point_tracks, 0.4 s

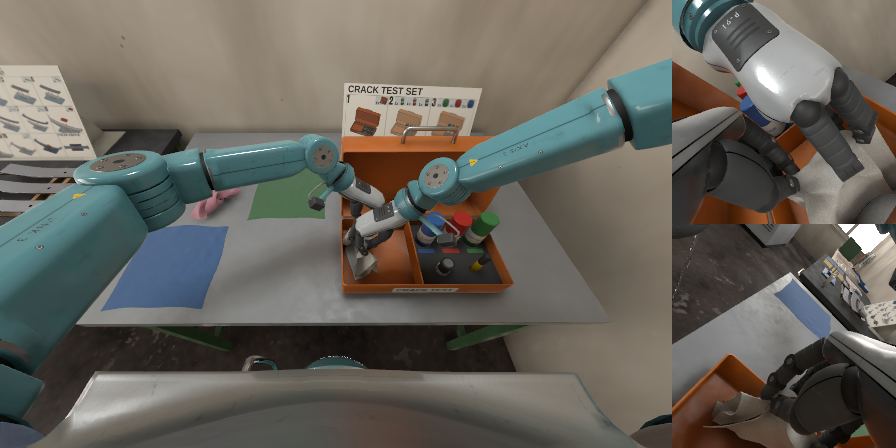R 75 54 527, -4 58 81, -100 -2 -3, 0, tips 15 49 121, 29 52 124, 4 58 125. L 74 0 565, 3 64 77, -100 2 2, 0, tips 15 -46 122, 21 -55 125, 4 -54 125. Base. Head 0 54. Camera 1398, 0 -58 -81
0: (376.3, 214.4, 0.430)
1: (370.9, 245.9, 0.527)
2: (362.5, 245.7, 0.527)
3: (0.015, 0.049, 0.121)
4: (0.029, 0.052, 0.124)
5: (0.004, 0.058, 0.125)
10: (368.1, 186.8, 0.472)
11: (360.3, 223.3, 0.565)
12: (368.2, 223.1, 0.564)
13: (0.015, -0.046, 0.122)
14: (0.021, -0.055, 0.125)
15: (0.004, -0.054, 0.125)
base: (0.000, 0.000, 0.000)
head: (0.001, 0.948)

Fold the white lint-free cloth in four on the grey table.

0: (367.8, 210.0, 0.417)
1: (364.0, 243.1, 0.515)
2: (355.2, 242.9, 0.514)
3: (0.019, 0.070, 0.110)
4: (0.020, 0.038, 0.116)
5: (0.005, 0.048, 0.120)
10: (360.0, 181.9, 0.461)
11: (353.3, 219.9, 0.554)
12: (361.4, 219.8, 0.553)
13: (0.019, -0.070, 0.109)
14: (0.020, -0.035, 0.116)
15: (0.005, -0.046, 0.120)
